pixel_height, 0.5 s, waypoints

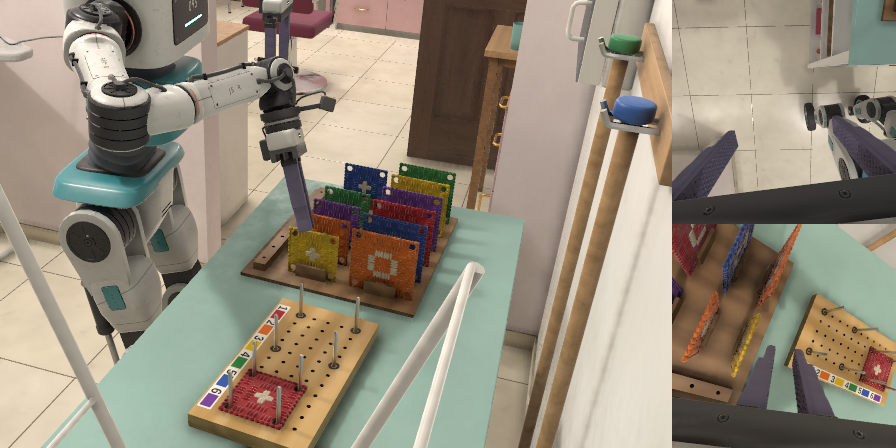R -18 629 1151, 27 91 -33, -9 -32 -94, 24. L -118 554 1850, 0 100 0, -17 0 -99, 128. Base. Camera 775, 3 48 88, 100 -6 0

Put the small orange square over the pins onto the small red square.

R326200139541531516500 L276062222 B500500500
